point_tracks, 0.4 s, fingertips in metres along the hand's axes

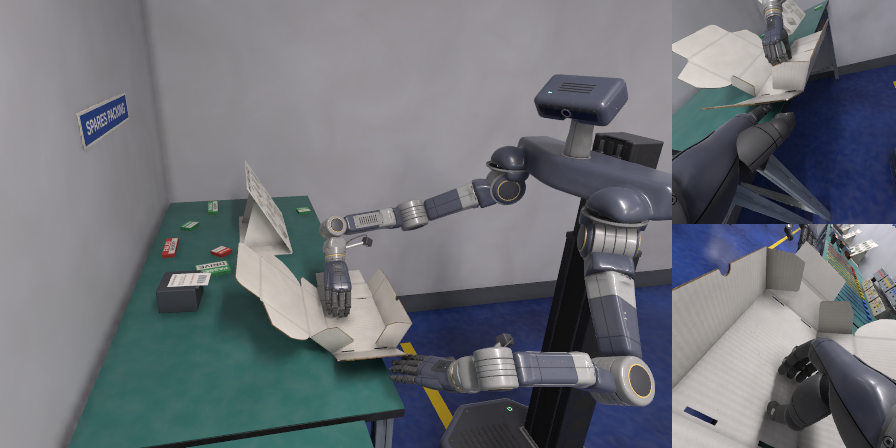R 19 245 1300, -2 93 38, 15 38 -92, 39, tips 15 20 124, 21 73 125, 4 76 125, -12 77 122, -27 79 109. L 218 369 974, 5 80 59, 71 39 -58, 48, tips 48 -85 80, 27 -143 98, 5 -153 103, -17 -145 97, -39 -124 84. Base. Camera 1552, 1 -93 -38
0: (342.4, 270.4, 1.255)
1: (339.9, 301.4, 1.327)
2: (343.1, 312.5, 1.273)
3 thumb: (0.015, 0.020, 0.124)
4 index: (0.021, 0.073, 0.125)
5 middle: (0.004, 0.076, 0.125)
6 ring: (-0.012, 0.077, 0.122)
7 little: (-0.027, 0.079, 0.109)
10: (439.7, 357.4, 0.903)
11: (448.1, 401.3, 0.954)
12: (421.9, 382.4, 0.994)
13 thumb: (0.048, -0.085, 0.080)
14 index: (0.027, -0.143, 0.098)
15 middle: (0.005, -0.153, 0.103)
16 ring: (-0.017, -0.145, 0.097)
17 little: (-0.039, -0.124, 0.084)
base: (0.000, 0.000, 0.000)

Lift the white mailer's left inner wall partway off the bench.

0: (342.4, 273.5, 1.260)
1: (340.0, 303.9, 1.334)
2: (343.4, 315.6, 1.277)
3 thumb: (0.015, 0.019, 0.124)
4 index: (0.021, 0.076, 0.125)
6 ring: (-0.012, 0.076, 0.122)
10: (411.9, 338.2, 0.898)
11: (418.3, 391.2, 0.930)
12: (397.9, 370.0, 0.981)
13 thumb: (0.053, -0.088, 0.074)
14 index: (0.026, -0.149, 0.089)
15 middle: (0.004, -0.156, 0.099)
16 ring: (-0.017, -0.144, 0.097)
17 little: (-0.039, -0.125, 0.083)
